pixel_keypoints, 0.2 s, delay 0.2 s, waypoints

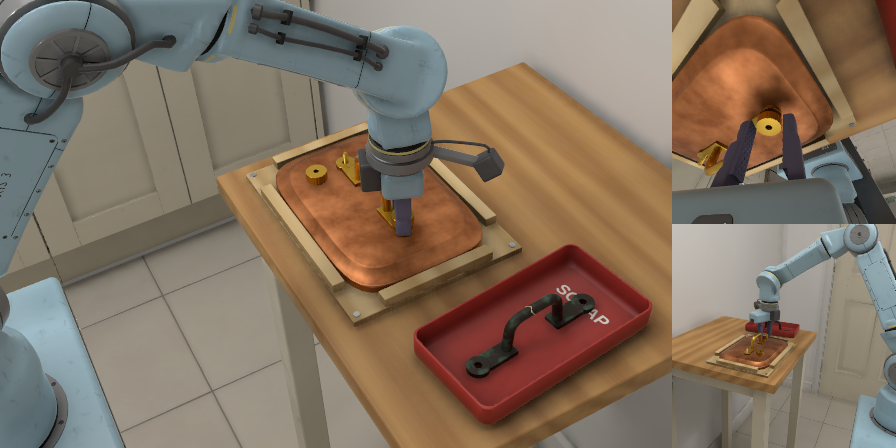R 74 -3 976, 8 74 67, 5 67 -74, 33. Camera 709, -8 -74 -67

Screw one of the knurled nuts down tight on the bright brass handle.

R562368506564481499567513513
